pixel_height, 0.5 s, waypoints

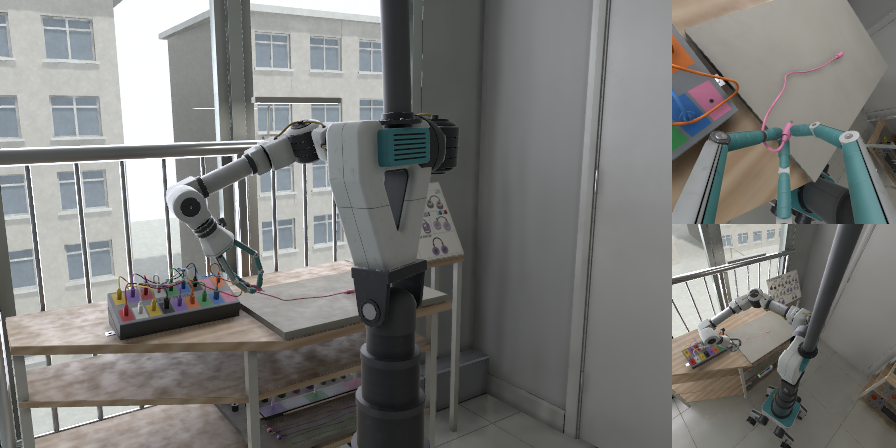R -223 432 1424, 46 82 34, 77 -18 -62, 8, tips 0 -8 199, 13 8 199, -6 4 199. Base. Camera 533, 0 18 98, 100 1 0

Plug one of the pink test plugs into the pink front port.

R244269144489510544492t500509497i488492495m511493495
